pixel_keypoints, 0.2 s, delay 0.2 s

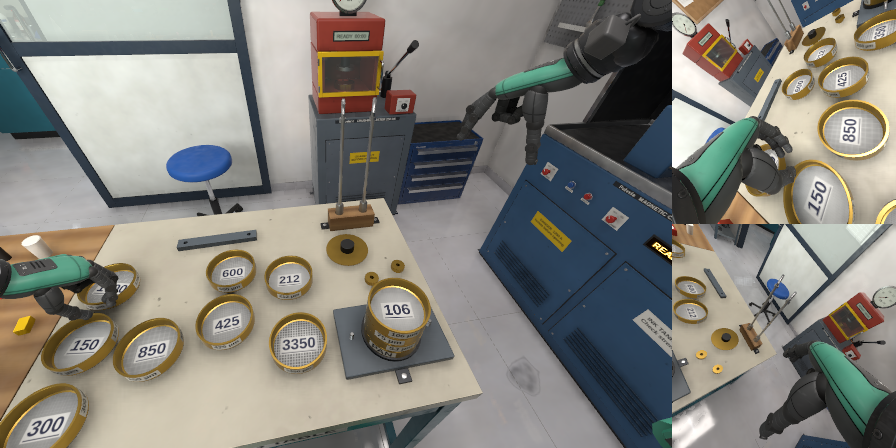R 271 -135 472, -1 74 67, -64 -52 57, 96, tips 15 -12 123, 24 105 124, 6 106 125, -10 40 66, -21 39 60. L -428 146 498, -1 73 69, -56 56 -60, 20, tips 15 -29 124, 24 -64 125, 7 -64 125, -10 -40 66, -22 -39 59. Base. Camera 1321, 2 -74 -67

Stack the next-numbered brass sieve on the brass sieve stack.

R691261501t500500500i500500500m499500500r500500500l500499501 L227579542260647540280625532t500498500i500503500m500503500r500500500l500500500 B500500500
